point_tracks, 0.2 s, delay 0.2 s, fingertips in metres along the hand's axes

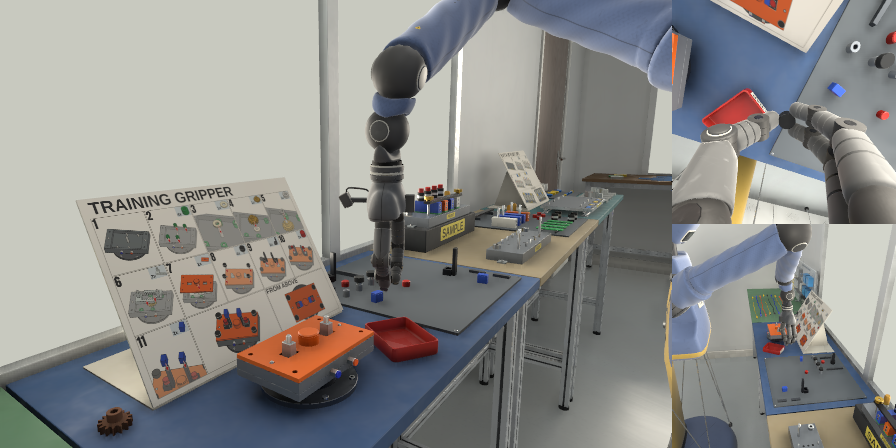R 93 95 850, 2 97 22, 26 -22 94, 11, tips 0 -17 177, 15 16 178, -15 16 178. Base. Camera 342, -1 -98 -19
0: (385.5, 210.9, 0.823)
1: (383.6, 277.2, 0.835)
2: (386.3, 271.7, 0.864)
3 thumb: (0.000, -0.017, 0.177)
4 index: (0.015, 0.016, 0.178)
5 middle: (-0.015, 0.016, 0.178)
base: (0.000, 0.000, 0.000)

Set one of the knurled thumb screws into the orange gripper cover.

0: (352.2, 213.4, 0.752)
1: (353.3, 284.7, 0.769)
2: (349.4, 280.8, 0.788)
3 thumb: (0.000, -0.008, 0.173)
4 index: (0.015, 0.009, 0.175)
5 middle: (-0.015, 0.010, 0.176)
